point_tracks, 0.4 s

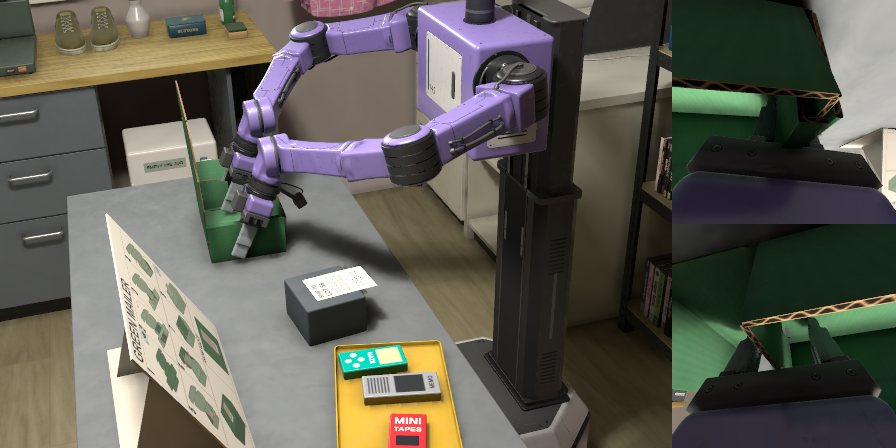R -247 -55 2046, -38 86 34, 23 45 -86, 64. L -197 50 1844, -38 89 26, 22 36 -91, 24. Base. Camera 923, -5 -88 -47
0: (244.1, 151.6, 2.005)
1: (223.3, 190.8, 2.082)
2: (227.9, 206.6, 2.009)
10: (259.0, 194.5, 1.813)
11: (239.3, 251.5, 1.824)
12: (236.7, 243.3, 1.864)
base: (0.000, 0.000, 0.000)

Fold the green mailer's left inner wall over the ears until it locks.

0: (237.0, 136.4, 1.991)
1: (220.5, 177.7, 2.072)
2: (225.0, 192.9, 1.999)
10: (259.9, 202.1, 1.811)
11: (236.6, 256.8, 1.830)
12: (233.6, 246.6, 1.867)
